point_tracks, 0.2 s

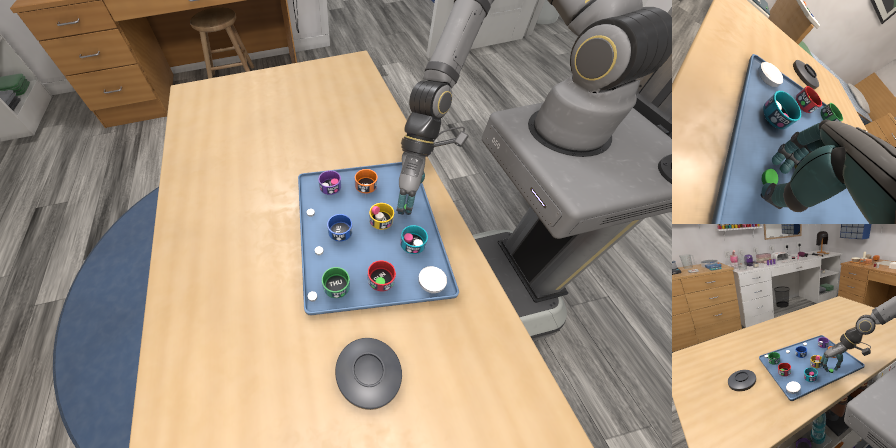R 159 -45 740, 7 58 81, -43 75 -50, 21, tips 13 23 105, 20 57 105, 6 57 105. Base. Camera 606, -6 -59 -81
0: (414.1, 163.0, 0.643)
1: (410.5, 195.9, 0.751)
2: (404.3, 209.5, 0.730)
3: (0.013, 0.023, 0.105)
4: (0.020, 0.057, 0.105)
5: (0.006, 0.057, 0.105)
base: (0.000, 0.000, 0.000)

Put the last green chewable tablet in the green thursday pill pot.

0: (413.4, 166.6, 0.650)
1: (409.6, 199.0, 0.757)
2: (404.0, 211.5, 0.738)
3: (0.013, 0.023, 0.104)
4: (0.020, 0.056, 0.105)
5: (0.006, 0.056, 0.105)
